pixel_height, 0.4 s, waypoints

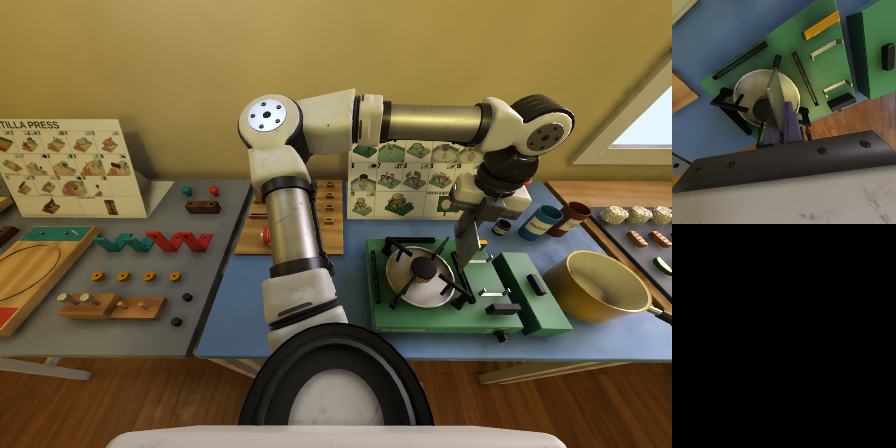R 269 374 291, -2 100 -6, 96 0 -27, 2. Base. Head 0 50. Camera 567, 0 77 64, 100 0 0

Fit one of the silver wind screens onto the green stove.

R471256125499470499498 B500500500
